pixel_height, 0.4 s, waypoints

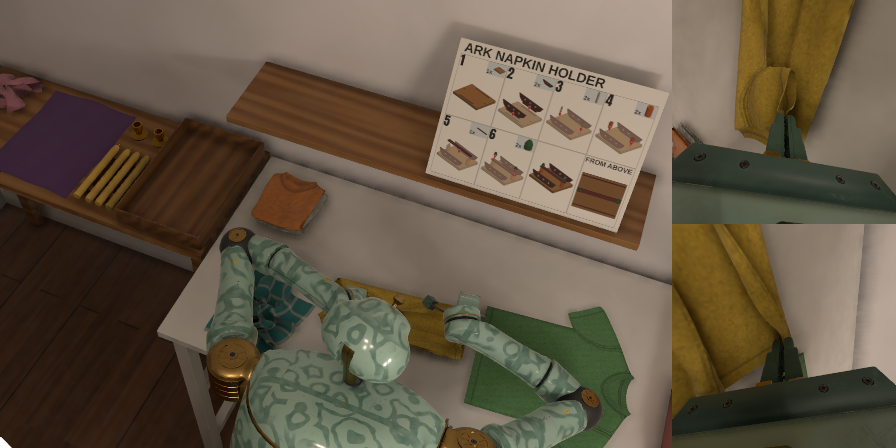R 316 1624 1023, 20 77 61, 23 -64 73, 4. L 55 1612 1007, 14 88 45, -26 47 -84, 3. Base. Camera 1648, 0 78 62, 100 -1 0

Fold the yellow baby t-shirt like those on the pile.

R465313024498500501496 L355316035498500501497 B500500500
